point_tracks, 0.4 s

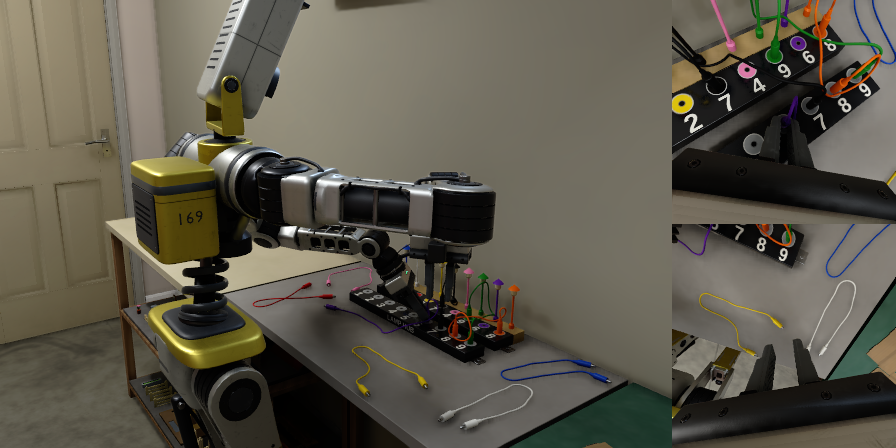R 200 135 1181, 1 96 27, 93 9 -35, 25. L 210 214 1460, 58 81 11, -20 27 -94, 10. Base. Camera 643, -1 -96 -27
0: (440.5, 233.3, 1.149)
1: (426.7, 290.9, 1.189)
2: (449.4, 293.9, 1.174)
10: (394.1, 272.0, 1.447)
11: (422.0, 314.5, 1.445)
12: (422.7, 309.4, 1.474)
base: (0.000, 0.000, 0.000)

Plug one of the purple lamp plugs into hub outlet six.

0: (441.4, 233.6, 1.150)
1: (427.5, 291.1, 1.190)
2: (450.2, 294.1, 1.175)
10: (394.3, 280.4, 1.454)
11: (420.0, 322.9, 1.460)
12: (420.5, 319.5, 1.479)
